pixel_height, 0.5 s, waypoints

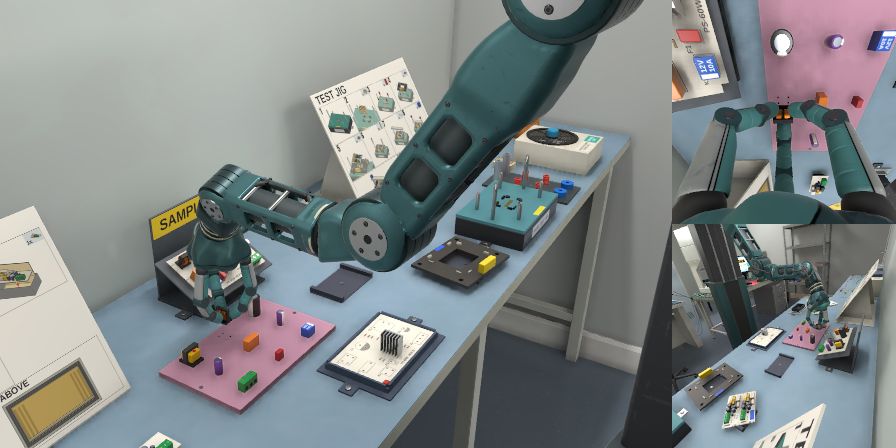R -180 631 968, 0 100 0, 45 0 -89, 14, tips 0 -16 152, 12 7 152, -14 8 152. Base. Camera 692, 0 44 90, 100 0 0

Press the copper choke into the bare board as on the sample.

R239301081504577509486t500517491i477486484m522488486 B500500500
